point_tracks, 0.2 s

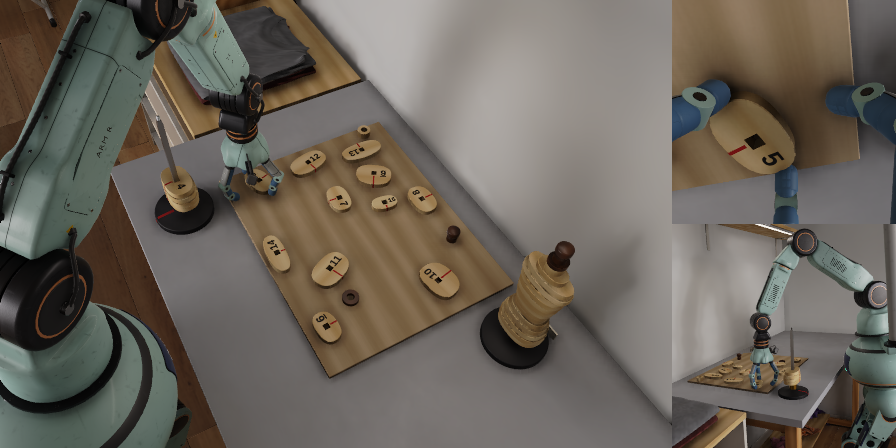R -179 -82 1232, -2 60 80, -96 -23 15, 72, tips 0 -47 146, 34 19 146, -39 25 147. Base. Camera 961, 2 -60 -80
0: (243.2, 143.4, 1.136)
1: (270.2, 188.7, 1.225)
2: (228.8, 179.1, 1.239)
3: (0.000, -0.047, 0.146)
4: (0.034, 0.019, 0.146)
5: (-0.039, 0.025, 0.147)
base: (0.000, 0.000, 0.000)

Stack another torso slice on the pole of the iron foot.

0: (242.7, 139.8, 1.128)
1: (266.6, 184.9, 1.219)
2: (231.6, 176.8, 1.230)
3: (0.000, -0.042, 0.146)
5: (-0.034, 0.019, 0.146)
